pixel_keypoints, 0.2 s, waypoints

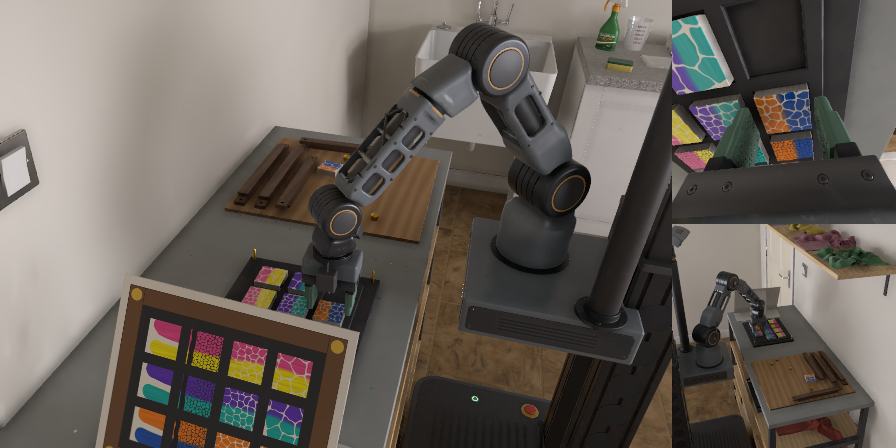R -9 138 1062, -4 84 54, 97 16 -18, 58. Base. Camera 737, 4 -84 -54

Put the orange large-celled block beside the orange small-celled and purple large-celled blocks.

R496500522472577519516588521 B500500500
